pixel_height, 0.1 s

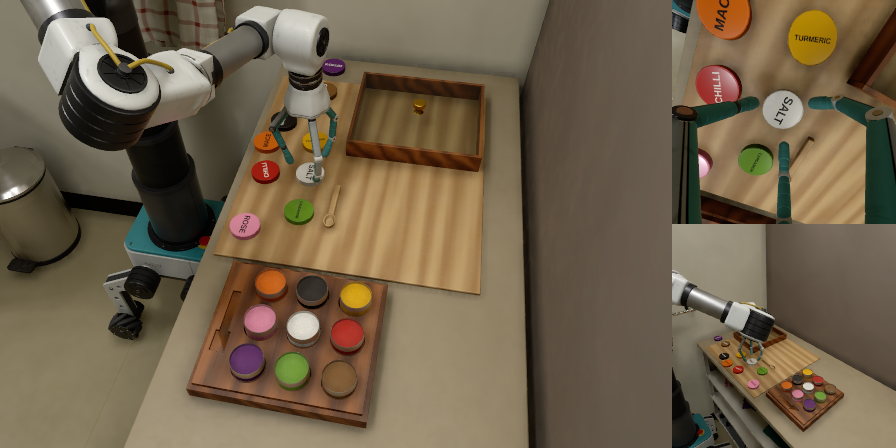R -58 824 832, 0 100 0, 97 0 -24, 70, tips 0 -42 199, 35 21 199, -36 21 199. Base. Camera 870, 0 78 63, 100 1 0

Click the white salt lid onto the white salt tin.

R310164043t500500500i500500500m500500500 B500500500
